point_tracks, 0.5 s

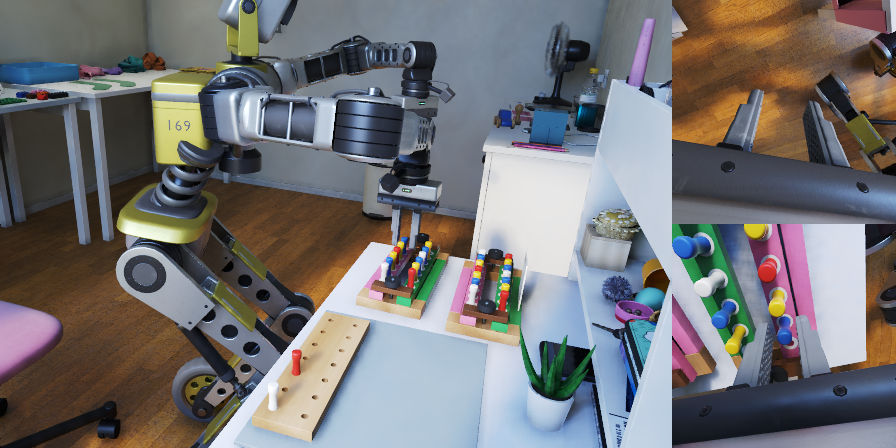R 133 31 1044, -5 93 35, -93 -17 32, 23. L 176 -183 1277, -6 93 35, -81 16 -56, 39. Base. Camera 448, 5 -94 -35
0: (409.7, 179.2, 1.002)
1: (414.4, 240.7, 1.037)
2: (392.8, 236.7, 1.051)
10: (414.2, 94.8, 1.235)
11: (399.5, 147.2, 1.261)
12: (417.8, 145.2, 1.294)
base: (0.000, 0.000, 0.000)

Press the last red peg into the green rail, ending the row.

0: (393.4, 176.1, 0.908)
1: (399.1, 243.9, 0.943)
2: (375.6, 239.4, 0.957)
10: (414.2, 94.8, 1.235)
11: (399.4, 147.2, 1.261)
12: (417.7, 145.2, 1.294)
